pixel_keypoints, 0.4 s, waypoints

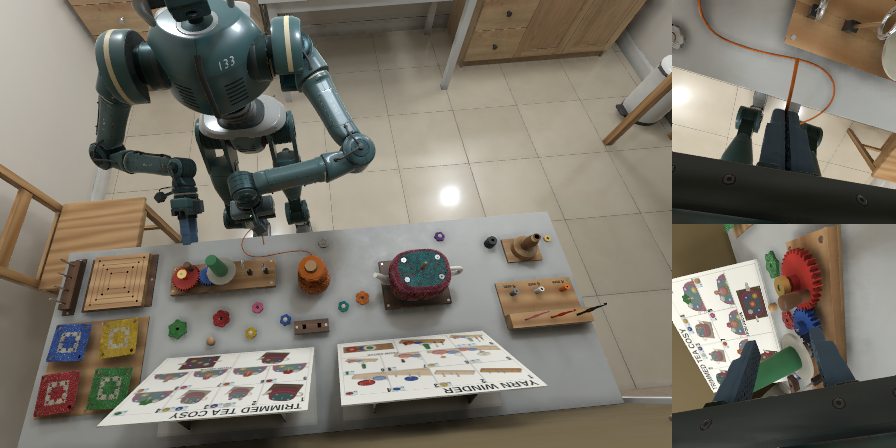R -428 46 1024, 9 99 7, -4 -6 100, 50. L -220 3 1020, 2 44 90, -99 16 -6, 2. Base. Camera 1052, -2 -44 -90

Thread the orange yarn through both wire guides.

R350461500349524496359520504 L419472495426502496430502494 B500500500
